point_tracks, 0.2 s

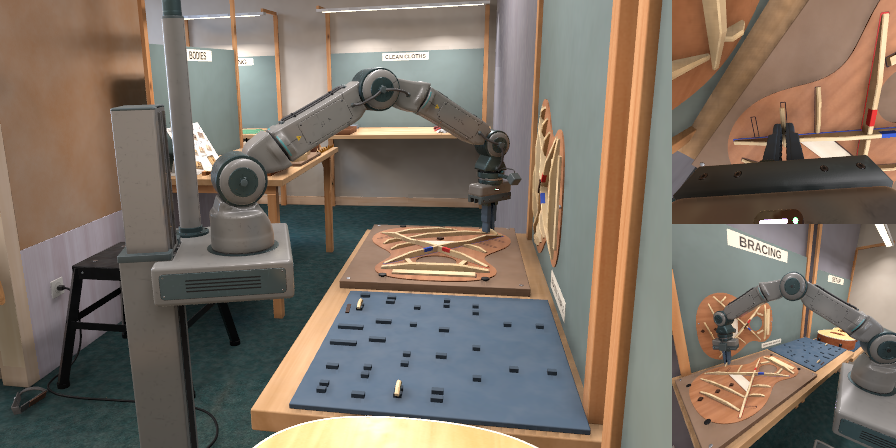R 404 9 1639, 2 97 25, -84 16 -52, 5. Base. Camera 482, -3 -97 -24
0: (489.1, 181.9, 1.609)
1: (490.6, 225.6, 1.646)
2: (483.8, 227.1, 1.633)
base: (0.000, 0.000, 0.000)

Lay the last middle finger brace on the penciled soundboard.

0: (489.1, 185.2, 1.611)
1: (489.3, 228.9, 1.647)
2: (483.9, 230.0, 1.637)
